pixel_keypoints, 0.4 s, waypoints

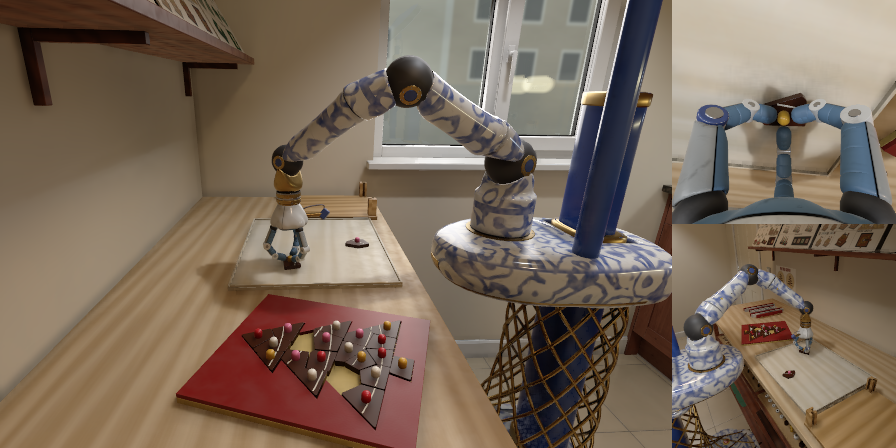R -116 90 1015, -1 95 31, -26 30 -92, 20, tips 0 -18 133, 16 9 133, -15 9 133. Base. Camera 435, 2 -95 -32

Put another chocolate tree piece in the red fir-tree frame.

R452486501456550498451556504t500503500i498498500m502499500 B500500500
